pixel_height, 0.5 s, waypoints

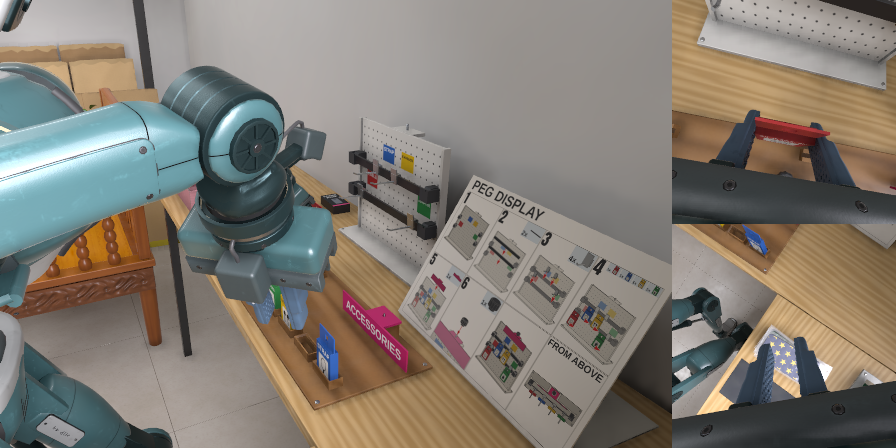R -50 266 423, 10 91 40, 96 1 -28, 22. L -41 467 1105, 57 77 28, 45 -1 -89, 49. Base. Camera 574, 0 39 92, 100 0 0

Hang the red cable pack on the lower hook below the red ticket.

R280310308 L323208098500500501498 B500500500
